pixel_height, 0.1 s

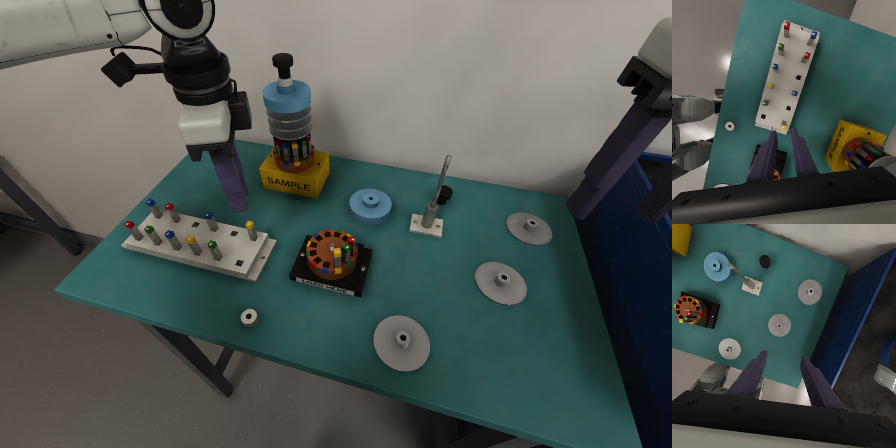R 295 235 233, 0 100 0, 100 0 -8, 60. L -151 339 356, 1 100 0, -17 0 98, 24. Base. Head 5 49. Camera 463, 0 75 66, 100 0 0

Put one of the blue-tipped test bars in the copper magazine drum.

R615205228500500500500 L210195111500539501500 B500500500
